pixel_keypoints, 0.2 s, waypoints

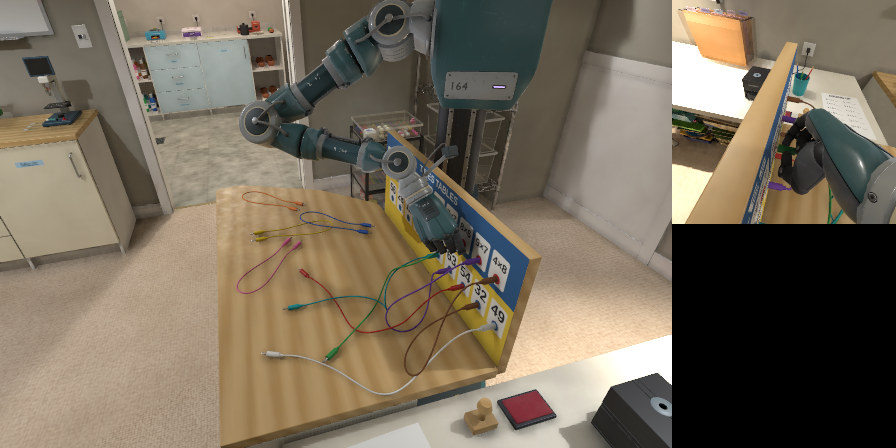R 262 54 841, 51 68 53, 14 54 -83, 0, tips 12 37 105, 19 56 108, 6 45 63, -10 43 56, -22 42 51. Base. Camera 689, -4 -84 -55

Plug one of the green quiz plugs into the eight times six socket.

R603476502622528502625537502t509520488i505480485m500500500r500500500l500500500 B500500500
